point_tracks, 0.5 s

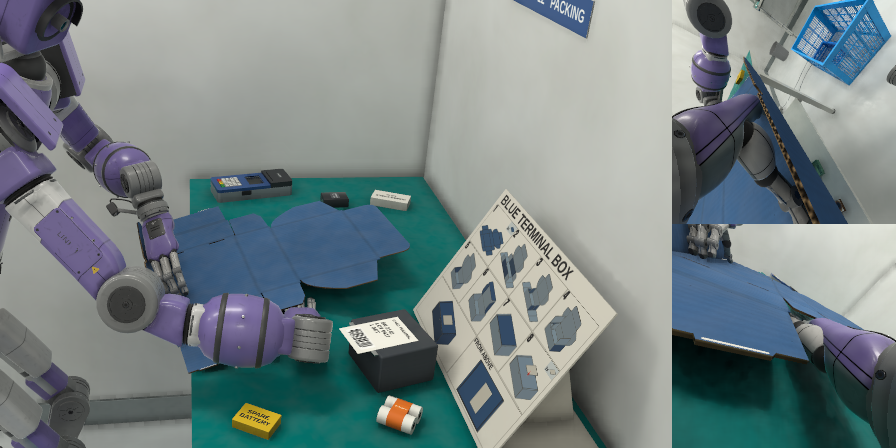R -79 237 1452, -9 67 74, -5 -74 67, 28, tips 55 104 74, 26 141 101, 4 153 102, -18 145 98. L -332 118 1588, 33 81 48, -19 -44 88, 96, tips 15 36 106, 21 -130 107, 3 -130 108, -13 -131 104. Base. Camera 1646, 6 -89 -45
0: (296.3, 311.6, 1.363)
1: (293.2, 359.7, 1.436)
2: (292.8, 337.9, 1.468)
3: (0.055, 0.104, 0.074)
4: (0.026, 0.141, 0.101)
5: (0.004, 0.153, 0.102)
6: (-0.018, 0.145, 0.098)
10: (148.4, 233.4, 1.530)
11: (174.1, 266.4, 1.639)
12: (174.5, 295.0, 1.537)
13: (0.015, 0.036, 0.106)
14: (0.021, -0.130, 0.107)
15: (0.003, -0.130, 0.108)
16: (-0.013, -0.131, 0.104)
base: (0.000, 0.000, 0.000)

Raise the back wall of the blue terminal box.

0: (291.4, 301.4, 1.395)
1: (288.2, 348.2, 1.469)
2: (287.5, 327.0, 1.501)
4: (0.026, 0.143, 0.097)
10: (148.4, 233.7, 1.530)
11: (174.2, 266.5, 1.639)
12: (174.5, 295.3, 1.537)
14: (0.022, -0.129, 0.107)
15: (0.004, -0.130, 0.108)
16: (-0.013, -0.130, 0.105)
